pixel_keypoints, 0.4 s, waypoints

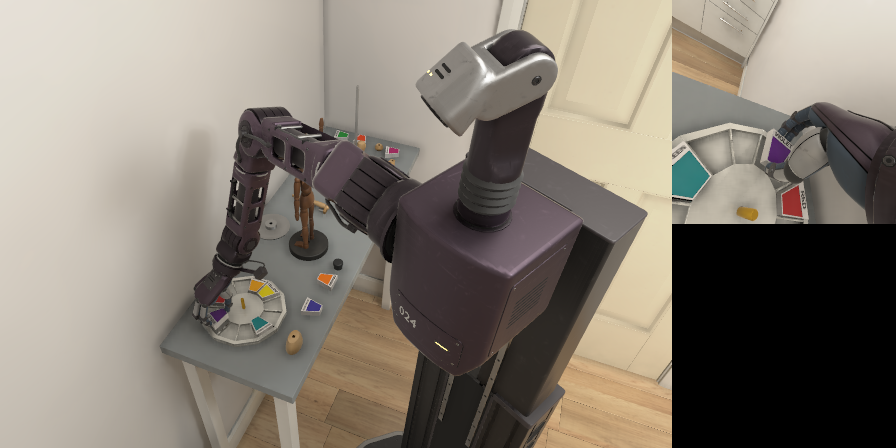R -267 203 1229, 0 72 69, -76 44 -47, 37, tips 12 14 104, 20 64 105, 6 64 105, -9 36 47, -18 35 42. Base. Camera 1042, 0 -72 -69

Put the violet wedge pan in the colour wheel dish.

R373588509390632505374646511t501518496i499491498m500492498r500500500l500500500 B500500500
